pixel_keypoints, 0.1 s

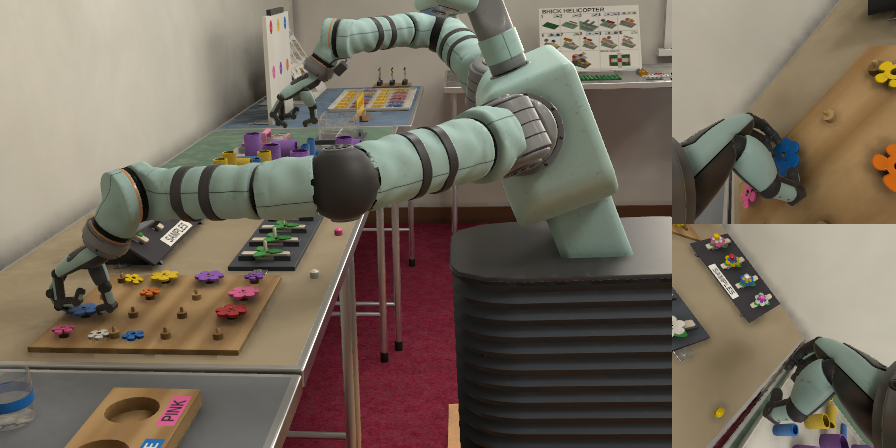R -83 -196 1789, 4 96 28, -100 5 -2, 17, tips 14 18 90, 14 60 91, 6 36 62. L -352 128 1221, 5 96 27, 99 0 -15, 22, tips 13 -15 90, 14 -61 91, 5 -37 62. Base. Camera 453, -4 -96 -28

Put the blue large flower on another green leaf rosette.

R455268500467356500452357500i500500500m500500499 L238511499261635500236634499t500497499i500502499m500500498 B500500500
